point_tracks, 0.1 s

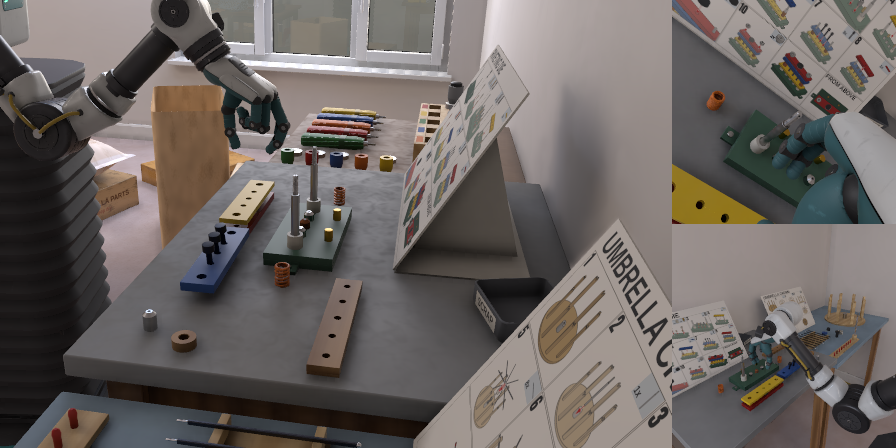R -130 -130 1048, -3 92 40, 99 9 -13, 44, tips 15 17 124, 24 76 125, 6 76 125, -10 40 66, -21 39 59. Base. Camera 1232, 3 -92 -40
0: (251.6, 64.7, 1.000)
1: (233.5, 139.7, 1.052)
2: (272.3, 142.8, 1.044)
3: (0.015, 0.017, 0.124)
4: (0.024, 0.076, 0.125)
5: (0.006, 0.076, 0.125)
6: (-0.010, 0.040, 0.066)
7: (-0.021, 0.039, 0.059)
base: (0.000, 0.000, 0.000)

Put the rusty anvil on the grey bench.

0: (267.6, 48.7, 0.968)
1: (252.1, 127.1, 1.019)
2: (283.9, 129.6, 1.012)
3: (0.016, 0.029, 0.122)
4: (0.023, 0.070, 0.124)
5: (0.006, 0.070, 0.123)
6: (-0.010, 0.040, 0.064)
7: (-0.021, 0.040, 0.057)
